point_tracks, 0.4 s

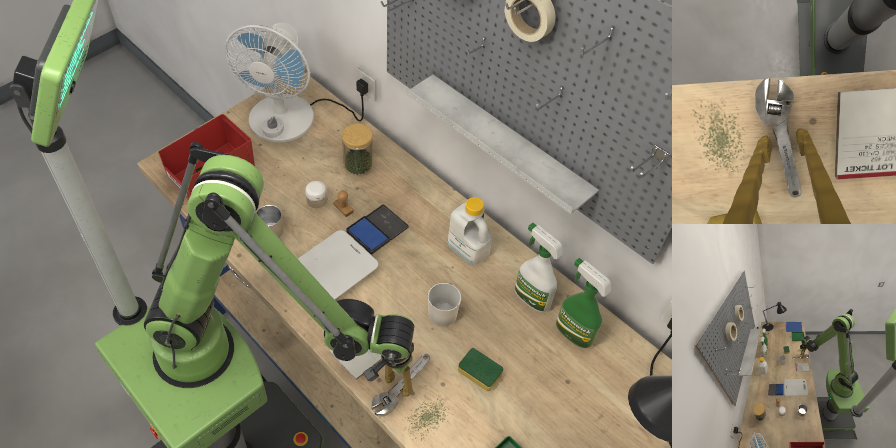R 153 388 1883, 10 56 82, -74 -50 44, 38. Camera 1760, -5 -61 -79
0: (396.2, 361.8, 1.785)
1: (407.1, 389.4, 1.870)
2: (388.6, 375.3, 1.896)

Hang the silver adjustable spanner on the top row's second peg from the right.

0: (396.0, 363.6, 1.794)
1: (406.9, 391.0, 1.880)
2: (388.5, 377.0, 1.905)
